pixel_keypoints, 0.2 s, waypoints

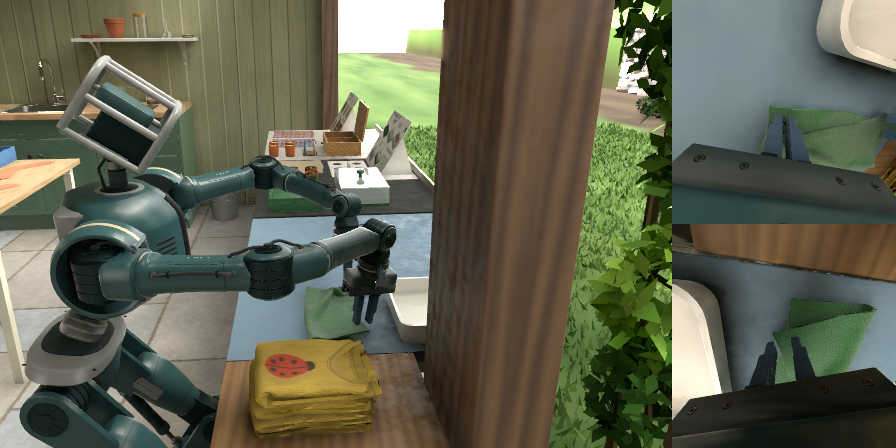R 61 214 1262, -14 92 37, -90 3 -43, 22. L 32 161 1442, 2 100 9, 6 9 -99, 6. Base. Camera 1454, -1 -94 -33

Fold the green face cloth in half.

R534570501534638501518641501 L510522500512592503511590497 B500500500
